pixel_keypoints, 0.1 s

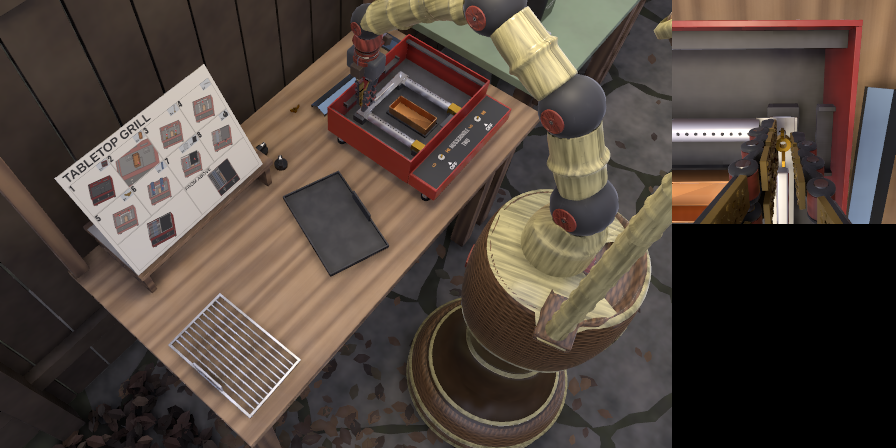R 77 -341 1685, 0 50 87, -78 -54 31, 11. Base. Camera 2218, 0 -50 -87

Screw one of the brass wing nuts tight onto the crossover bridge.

R528273506529321506524315504 B500500500
